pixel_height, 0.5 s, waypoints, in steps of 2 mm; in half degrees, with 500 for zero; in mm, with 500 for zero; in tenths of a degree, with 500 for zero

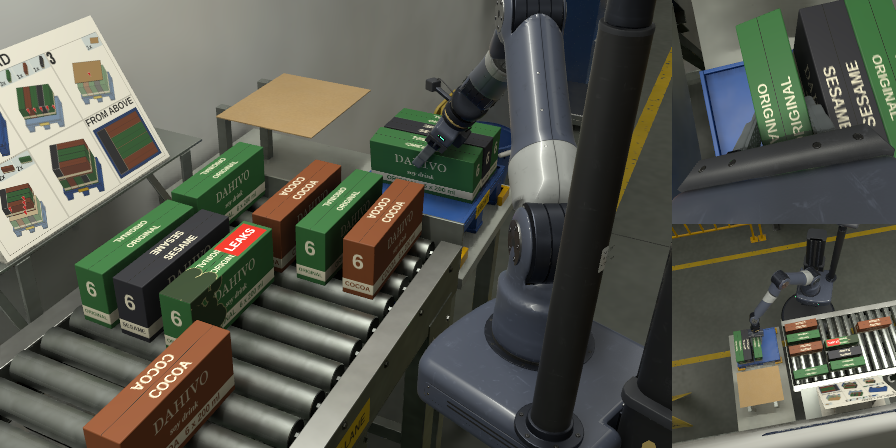R 195 774 1570, -43 82 38, 45 -17 88, 58. Base. Camera 1699, 0 52 85, 100 0 0

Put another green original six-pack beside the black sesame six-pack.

R424153461501500500515 B500500500
